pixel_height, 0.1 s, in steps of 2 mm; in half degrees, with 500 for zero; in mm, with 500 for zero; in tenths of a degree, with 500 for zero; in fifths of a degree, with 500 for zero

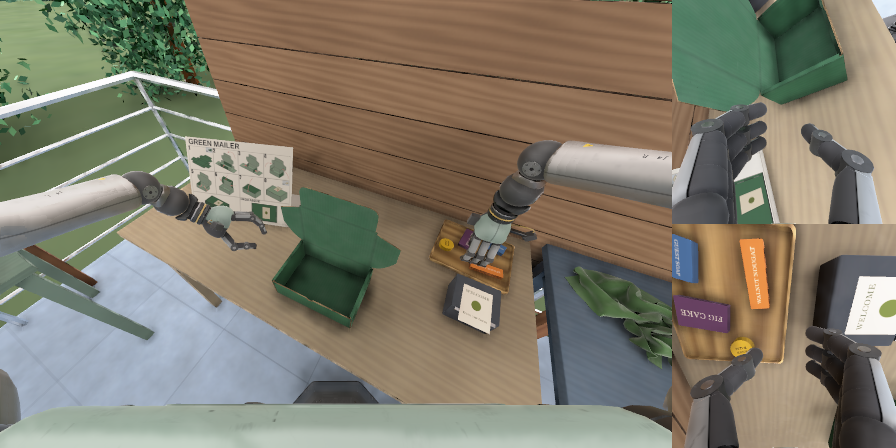R 410 559 381, -1 100 -2, -39 -3 -92, 49, tips 0 -34 145, 23 33 147, 0 33 146, -23 33 146. L -245 545 423, 77 64 0, -49 59 -64, 39, tips 0 29 145, 23 -28 146, 0 -28 146, -23 -28 147. Base. Head 0 49. Camera 1461, 0 75 66, 100 0 0

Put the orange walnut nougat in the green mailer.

R486251448501501499499t500500500i500500500m500500500r500501500 L255236458500500500501t500500500i500500500m500500500r500500499 B500500500 E500500
